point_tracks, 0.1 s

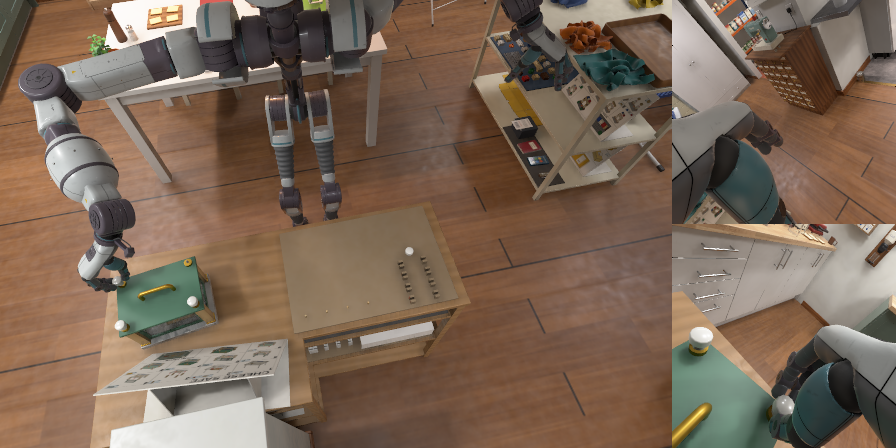R -643 164 1128, 6 52 85, -86 46 -22, 18, tips 22 38 153, 34 76 155, 9 77 154. L 604 -436 1172, 5 51 86, -96 -21 18, 119, tips 22 14 152, 30 -130 154, 6 -130 154. Base. Camera 1210, -4 -52 -86
0: (91.5, 261.3, 1.026)
1: (122.3, 275.8, 1.133)
2: (109.5, 282.2, 1.124)
3: (0.022, 0.038, 0.153)
4: (0.034, 0.076, 0.155)
5: (0.009, 0.077, 0.154)
10: (550.1, 43.9, 1.069)
11: (509.4, 76.7, 1.184)
12: (557.5, 83.1, 1.159)
13: (0.022, 0.014, 0.152)
14: (0.030, -0.130, 0.154)
15: (0.006, -0.130, 0.154)
base: (0.000, 0.000, 0.000)

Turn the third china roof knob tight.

0: (91.4, 261.9, 1.024)
1: (119.4, 278.9, 1.127)
2: (111.4, 279.4, 1.127)
3: (0.023, 0.052, 0.149)
4: (0.033, 0.070, 0.153)
5: (0.008, 0.071, 0.152)
10: (550.2, 43.9, 1.068)
11: (509.5, 76.6, 1.184)
12: (557.6, 83.1, 1.159)
